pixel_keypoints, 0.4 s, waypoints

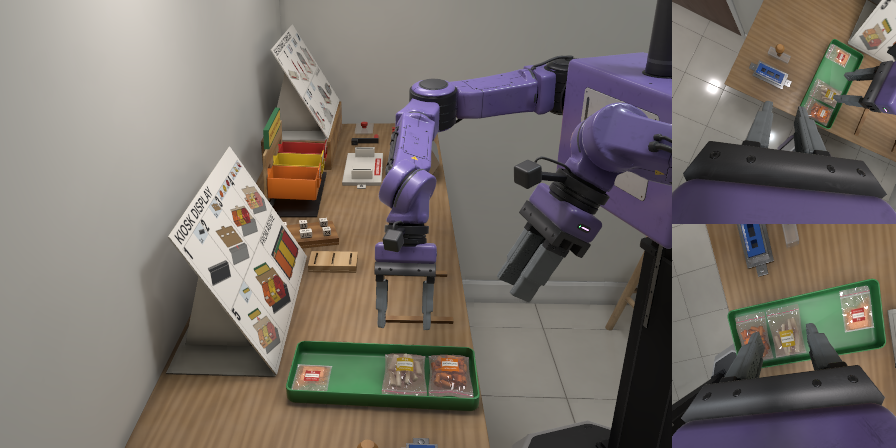R 108 153 1075, -2 100 3, -99 -3 14, 60. L 234 75 873, -46 83 30, -18 -42 89, 32. Base. Camera 725, -3 -90 -43

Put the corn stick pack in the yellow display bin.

R569611535591721534543717533 L731467501 B500500500
